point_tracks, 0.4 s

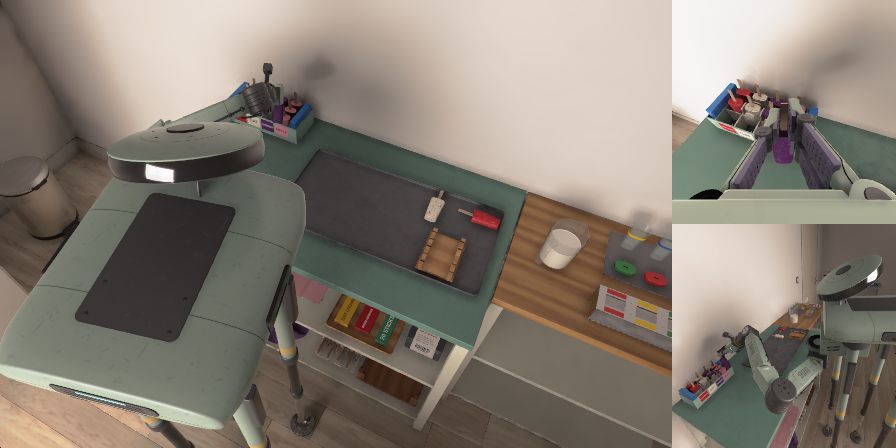R -186 -414 1468, 9 -34 94, 99 10 -6, 9. Base. Camera 1124, 2 -61 -79
0: (266.7, 93.4, 1.355)
1: (270.7, 89.8, 1.468)
2: (279.9, 90.6, 1.467)
base: (0.000, 0.000, 0.000)

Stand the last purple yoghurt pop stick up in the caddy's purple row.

0: (244.1, 92.6, 1.406)
1: (260.2, 80.0, 1.501)
2: (267.6, 82.1, 1.495)
